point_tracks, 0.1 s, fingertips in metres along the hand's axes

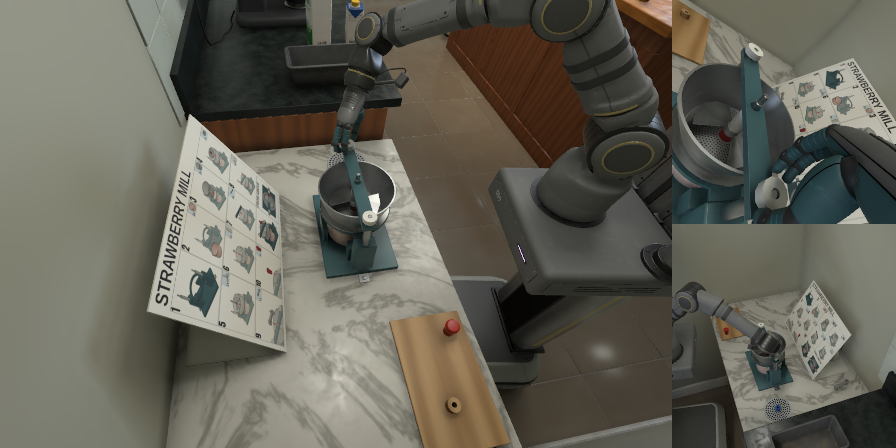R 27 -180 724, -3 59 81, -52 68 -52, 34, tips 13 16 104, 20 62 105, 5 63 105. Base. Camera 666, 3 -60 -80
0: (350.8, 93.8, 0.627)
1: (353.0, 136.2, 0.738)
2: (340.9, 149.5, 0.710)
3 thumb: (0.013, 0.016, 0.104)
4 index: (0.020, 0.062, 0.105)
5 middle: (0.005, 0.063, 0.105)
base: (0.000, 0.000, 0.000)

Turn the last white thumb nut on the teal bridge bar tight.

0: (351.0, 94.2, 0.629)
1: (348.6, 136.6, 0.739)
2: (346.7, 150.0, 0.712)
3 thumb: (0.013, 0.020, 0.104)
4 index: (0.020, 0.058, 0.105)
5 middle: (0.005, 0.059, 0.105)
